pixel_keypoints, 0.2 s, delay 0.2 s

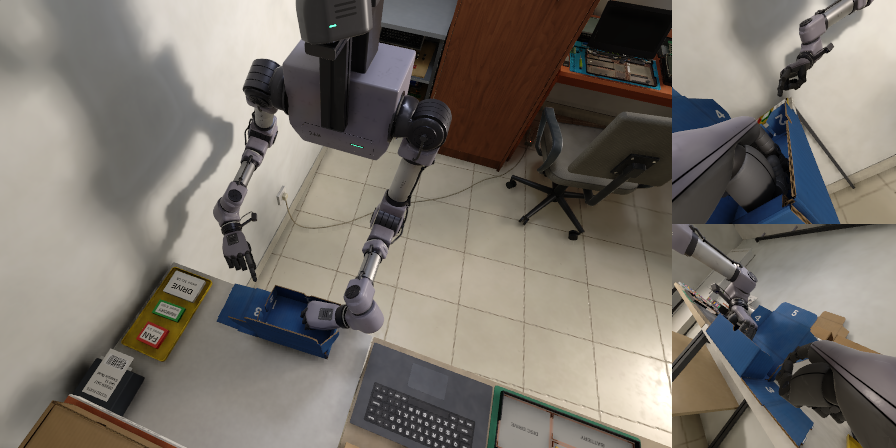R -276 155 1156, 22 92 32, 28 25 -93, 0, tips 33 78 94, 26 110 121, 5 40 64, -11 37 59, -27 36 54. L -75 286 1109, -34 45 83, 92 33 19, 0, tips 21 -44 81, 20 -47 124, 5 -44 74, -11 -40 66, -27 -37 60. Base. Camera 1921, 1 -54 -84

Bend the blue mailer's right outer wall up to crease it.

R403518546417567534418568534t500500500i500500501m500500500r500500500l500500500 L487622506478639505472636506t500500500i500498501m500501500r500500500l500500500 B500500500
